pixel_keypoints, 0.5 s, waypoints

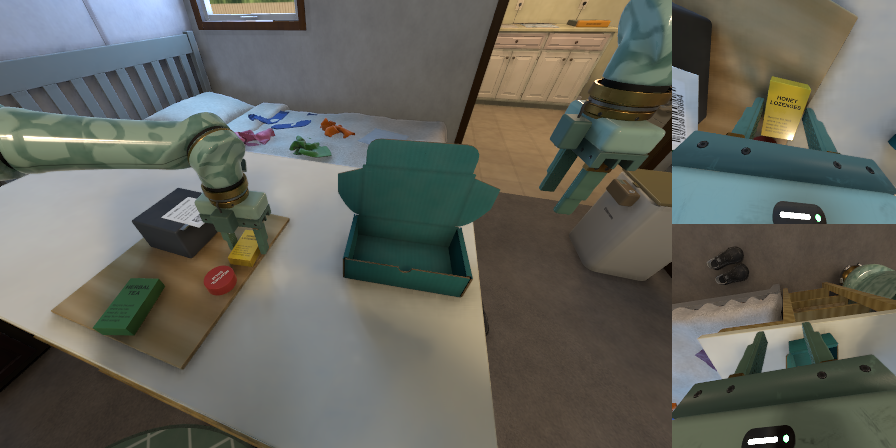R 343 -46 384, 2 75 67, -23 65 -72, 50. L -176 42 500, 2 74 67, 98 10 -14, 55. Base. Head 14 42. Camera 390, -2 -74 -67

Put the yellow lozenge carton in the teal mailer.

R774334501 L394458501428533502398528499 B500500500
